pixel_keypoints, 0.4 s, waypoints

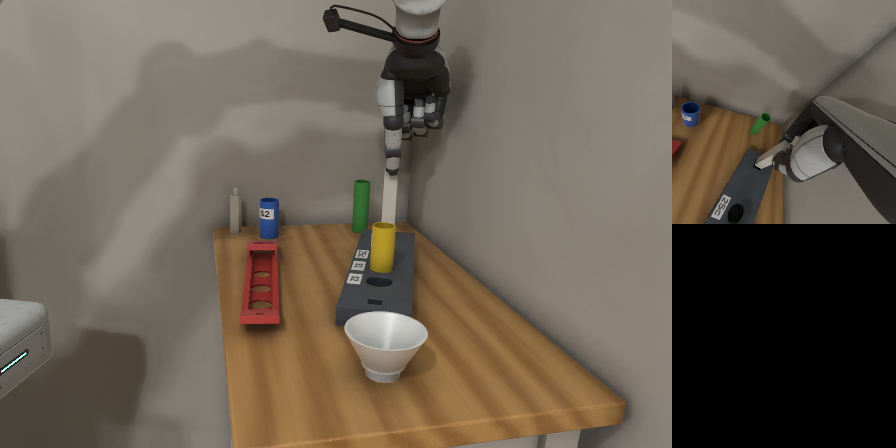R 92 -103 900, -4 96 29, 14 -28 95, 6, tips 21 48 176, 22 86 178, 9 64 89, -14 61 79, -31 59 72. Camera 313, 4 -96 -29

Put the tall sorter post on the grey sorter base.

R561293500555408503556405497t501514496i502486496m500500500r500500500l501500501
